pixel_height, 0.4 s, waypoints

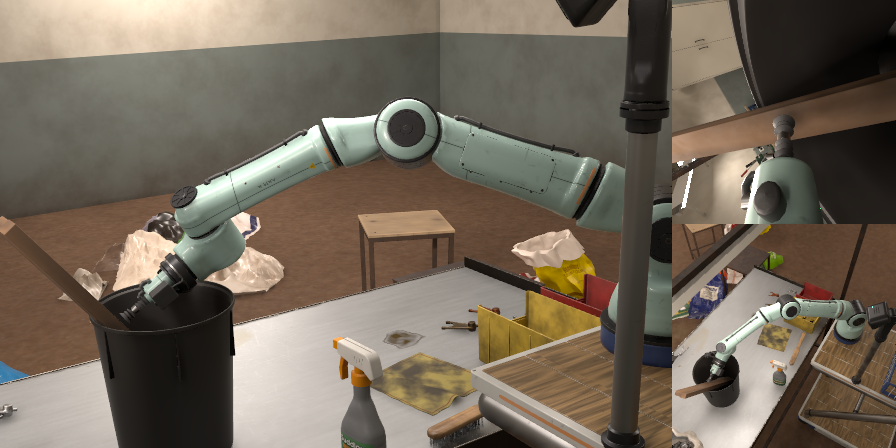R -366 494 1226, -75 53 -39, 47 85 25, 40. Camera 753, -1 27 96, 100 4 0

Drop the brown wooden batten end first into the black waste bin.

R142267339
